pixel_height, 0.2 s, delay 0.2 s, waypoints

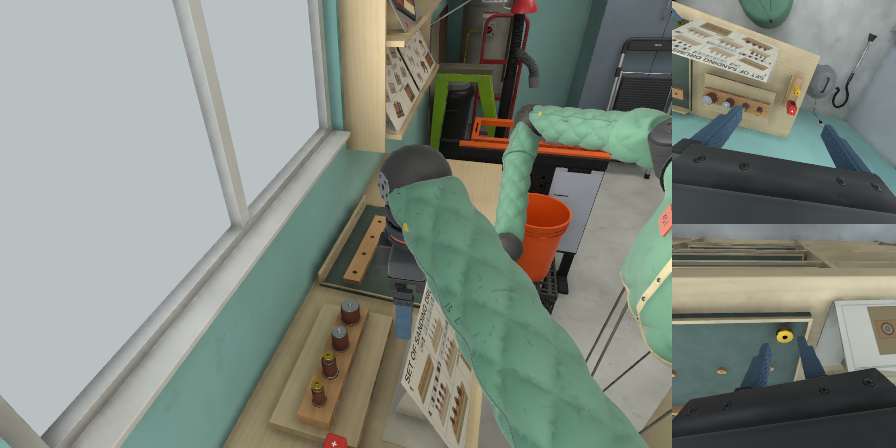R 359 998 943, -37 93 4, -11 0 -99, 37. L 80 476 447, 0 100 0, -26 0 -97, 110. Base. Camera 1058, -4 59 81, 100 6 0

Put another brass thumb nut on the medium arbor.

R469295059500500500500 L408299583500500500500 B500500500
